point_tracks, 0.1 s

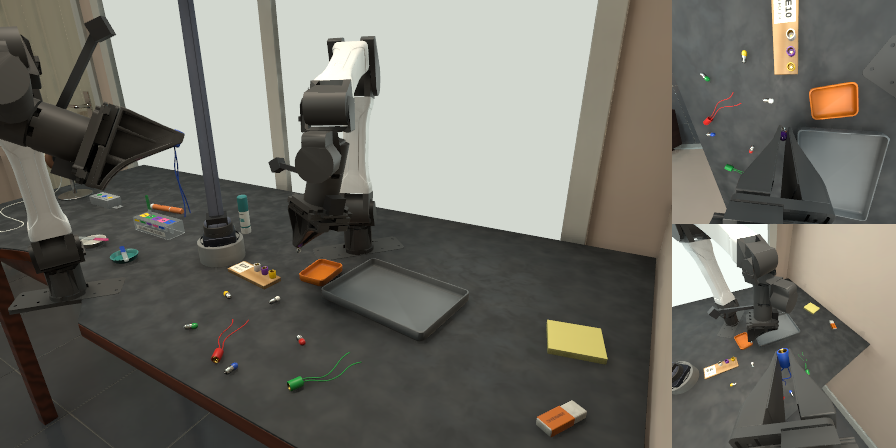R -210 -113 581, 86 30 41, 41 5 -91, 13. L -67 29 810, -19 92 33, 81 -4 58, 9. Camera 444, -5 -92 -38
0: (70.4, 96.7, 0.532)
1: (171.7, 137.0, 0.596)
2: (173.9, 133.6, 0.566)
10: (309.1, 175.2, 0.769)
11: (304.4, 238.6, 0.818)
12: (290.6, 239.6, 0.801)

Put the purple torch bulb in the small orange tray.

0: (70.5, 96.5, 0.532)
1: (172.0, 136.4, 0.591)
2: (173.6, 134.0, 0.570)
10: (318.5, 185.5, 0.791)
11: (316.4, 243.8, 0.850)
12: (304.0, 245.0, 0.839)
